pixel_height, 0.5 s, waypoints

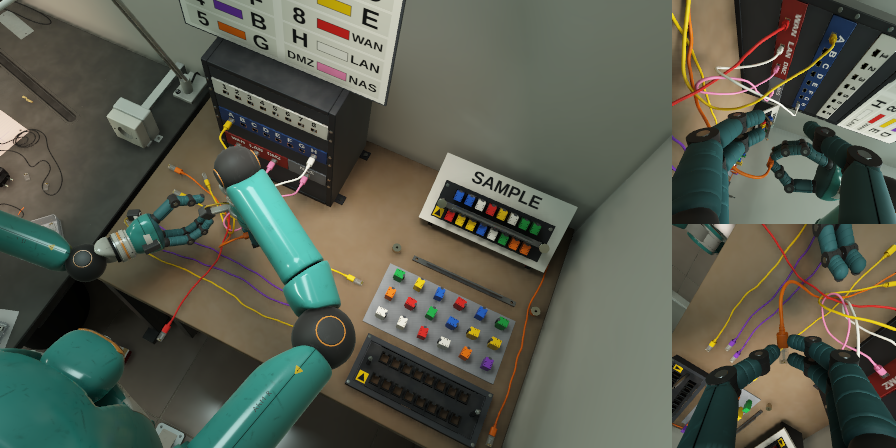R -131 996 460, 1 100 0, -33 0 94, 7, tips 0 -13 145, 12 11 147, -12 11 147. L -242 1012 511, 84 9 53, -7 -96 27, 42, tips 0 30 146, 12 -29 146, -12 -29 147. Base. Camera 1171, 3 90 43, 100 -3 0

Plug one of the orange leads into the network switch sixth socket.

R252230174500500500493t500510496i500491496m500494498 L228231148475526478501t500500500i500500500m500500500 B500500500
